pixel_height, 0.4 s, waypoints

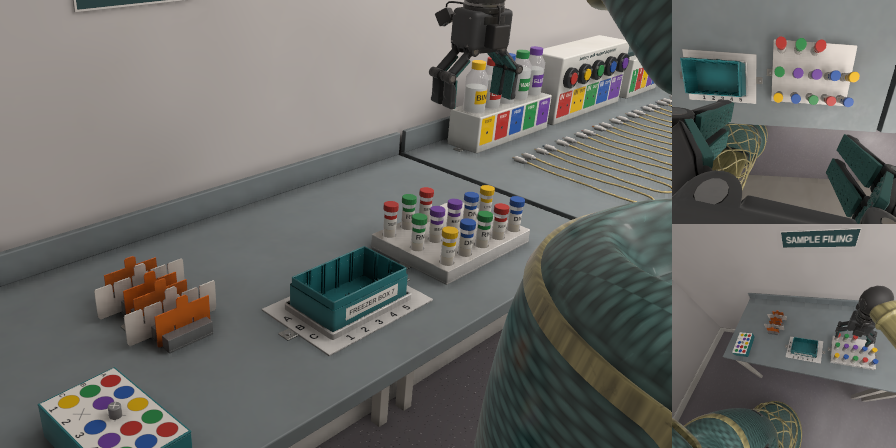R 235 339 1158, 0 100 0, 87 0 50, 112. Base. Camera 669, 1 44 90, 100 -3 0

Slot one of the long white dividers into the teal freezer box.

R451110316500490499460 B500500500
